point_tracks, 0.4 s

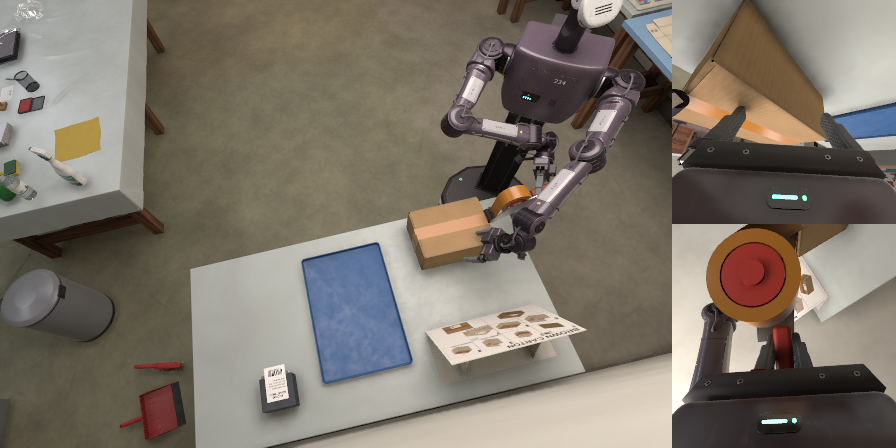R 732 -106 1362, -24 95 -21, 52 31 80, 22. L 514 83 1409, -41 12 90, -50 80 -33, 109. Base. Camera 1492, -10 -45 -89
0: (541.9, 163.1, 1.387)
1: (537.2, 191.4, 1.345)
2: (538.3, 195.6, 1.378)
10: (498.6, 243.0, 1.301)
11: (466.1, 259.6, 1.388)
12: (479.1, 231.2, 1.431)
base: (0.000, 0.000, 0.000)

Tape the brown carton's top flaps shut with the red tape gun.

0: (539.6, 169.9, 1.427)
1: (535.5, 197.8, 1.388)
2: (535.4, 200.0, 1.405)
10: (498.5, 243.0, 1.307)
11: (466.3, 259.9, 1.394)
12: (479.4, 231.7, 1.438)
base: (0.000, 0.000, 0.001)
